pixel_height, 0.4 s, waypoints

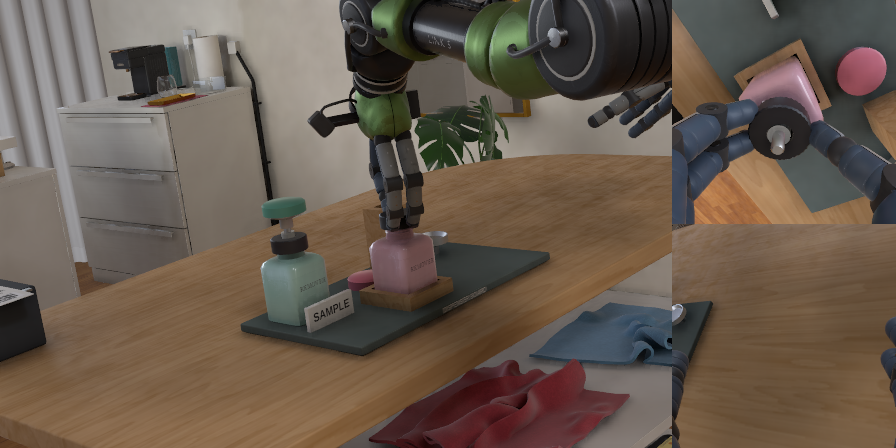R 348 275 1515, -78 55 31, 50 24 83, 126, tips 0 -75 146, 12 74 147, -12 74 147. L 28 293 1234, 1 100 -3, -22 3 97, 32, tips 0 24 145, 12 -25 146, -12 -25 146. Base. Camera 407, -3 23 97, 99 14 0

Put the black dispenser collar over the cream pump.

R616120132500500500500 L397212112500581500485t500490498i500509497m500510498 B500500500
